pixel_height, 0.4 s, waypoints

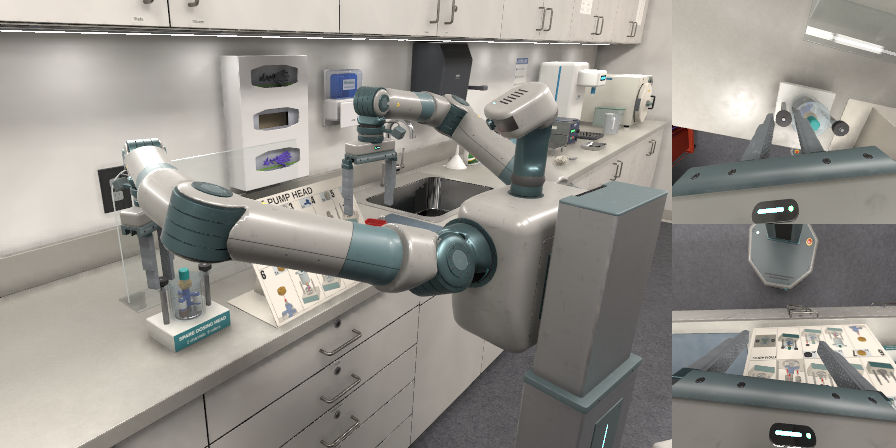R 86 380 1208, 0 100 0, -78 0 -62, 128. L -368 460 944, 0 100 0, 35 0 94, 37. Base. Camera 615, 0 34 94, 100 0 0

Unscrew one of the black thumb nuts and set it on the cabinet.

R368204235500500500500 L160277154500529500485
